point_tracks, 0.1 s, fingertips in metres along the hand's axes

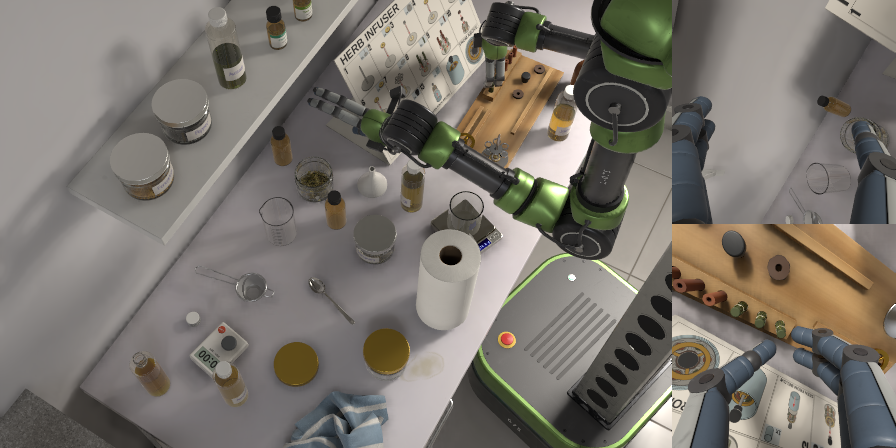R 360 -344 1904, 9 55 83, 4 83 -55, 15, tips 0 -16 145, 12 16 147, -12 16 147. L 6 -213 1595, -71 -32 63, 54 33 78, 126, tips 0 75 145, 12 -74 147, -12 -74 147. Base. Camera 1588, -5 -49 -87
0: (493.7, 36.7, 1.804)
1: (489.0, 69.4, 1.913)
2: (491.2, 80.3, 1.894)
3 thumb: (0.000, -0.016, 0.145)
4 index: (0.012, 0.016, 0.147)
5 middle: (-0.012, 0.016, 0.147)
10: (384.1, 128.9, 1.519)
11: (357.3, 129.3, 1.651)
12: (317.1, 97.0, 1.538)
13 thumb: (0.000, 0.075, 0.145)
14 index: (0.012, -0.074, 0.147)
15 middle: (-0.012, -0.074, 0.147)
base: (0.000, 0.000, 0.000)

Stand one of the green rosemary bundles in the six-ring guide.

0: (493.1, 39.5, 1.811)
1: (488.4, 72.0, 1.920)
2: (490.6, 82.8, 1.901)
4 index: (0.012, 0.015, 0.147)
5 middle: (-0.012, 0.015, 0.147)
